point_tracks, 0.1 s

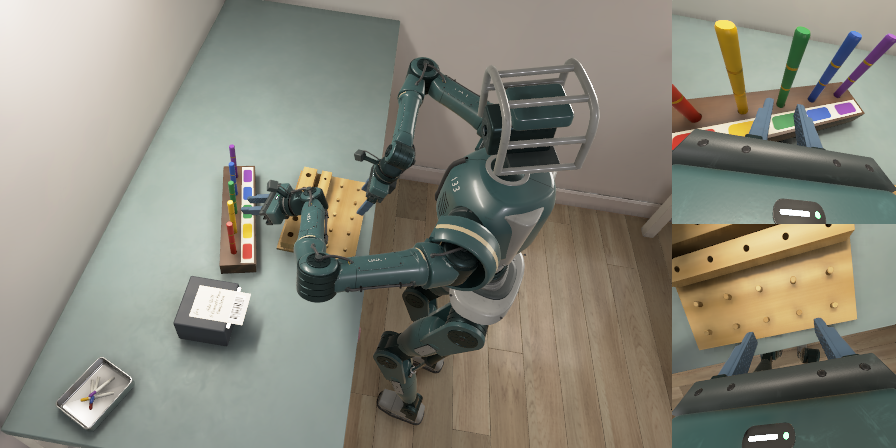R 80 -71 1506, -40 50 77, 18 -77 61, 80. L -236 -52 1433, -87 2 49, 32 -74 59, 30. Base. Camera 1219, 7 -60 -80
0: (382.6, 174.4, 1.414)
1: (360.2, 211.7, 1.476)
2: (365.5, 185.6, 1.536)
10: (284.6, 202.5, 1.374)
11: (252.2, 197.6, 1.448)
12: (244.6, 210.8, 1.418)
base: (0.000, 0.000, 0.000)

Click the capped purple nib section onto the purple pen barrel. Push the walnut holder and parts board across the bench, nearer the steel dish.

0: (380.6, 175.0, 1.416)
1: (358.3, 212.2, 1.478)
2: (363.7, 186.2, 1.538)
10: (283.5, 202.3, 1.375)
11: (251.2, 197.5, 1.449)
12: (243.6, 210.6, 1.419)
